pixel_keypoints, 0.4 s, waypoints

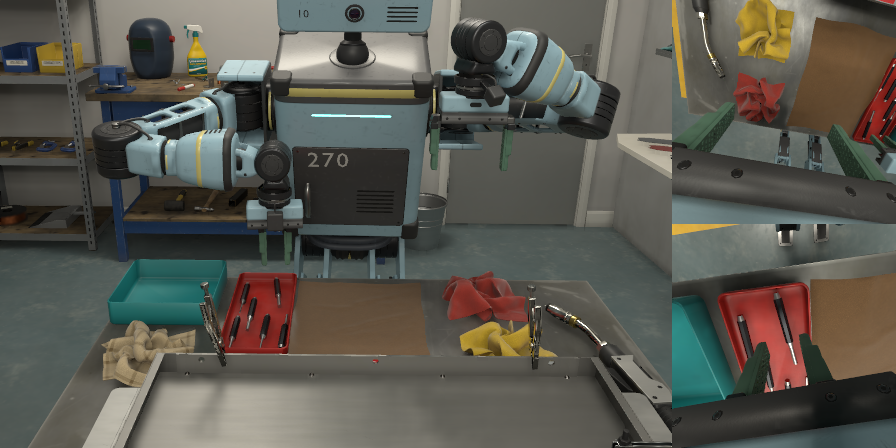R -124 71 1403, -1 93 36, 100 -3 10, 36. L 233 -107 1193, -1 93 36, -100 -2 3, 110. Base. Camera 659, 1 -93 -36

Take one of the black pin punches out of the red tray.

R439475503428557503452556503 L636305500 B500500500
